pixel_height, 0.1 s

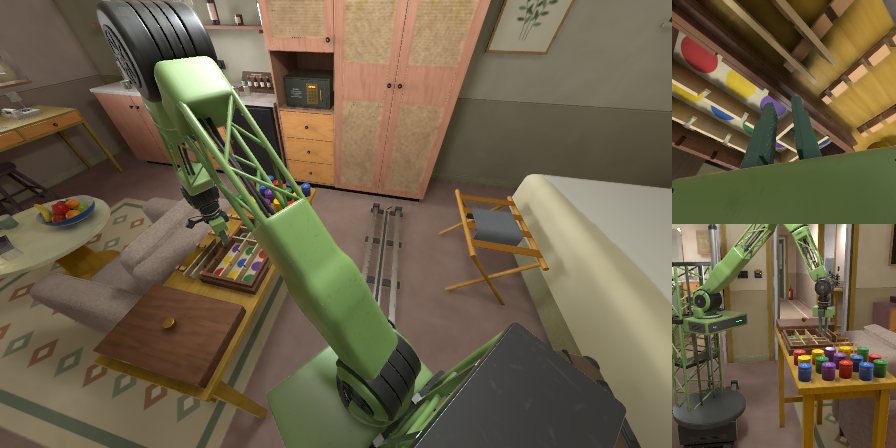R -456 693 615, 0 100 0, -66 0 75, 20. Base. Camera 754, 0 70 72, 100 0 0

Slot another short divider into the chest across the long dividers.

R220240062500481501500 B500500500
